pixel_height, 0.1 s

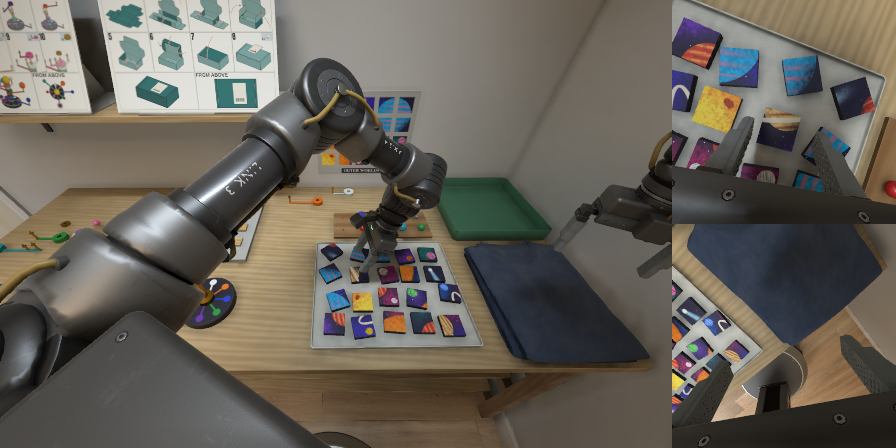R 462 338 279, 0 100 0, 88 0 -48, 110. L 68 522 427, -38 92 -5, -14 0 99, 60. Base. Head 29 43. Camera 608, 0 68 73, 100 0 0

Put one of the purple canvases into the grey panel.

R601255271 L360259076500508503500 B500500500
